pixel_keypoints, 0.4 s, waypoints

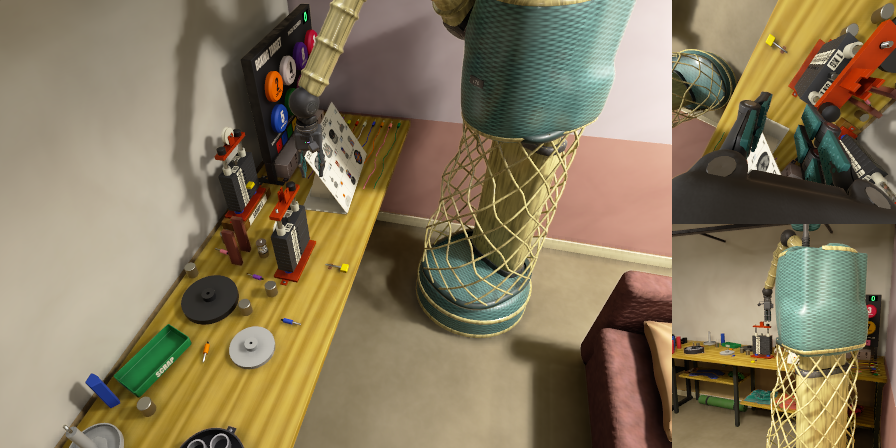R -76 -178 1406, 6 72 69, -100 3 6, 42. Base. Camera 1194, -7 -72 -69

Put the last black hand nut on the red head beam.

R472367501485414501466415501 B500500460
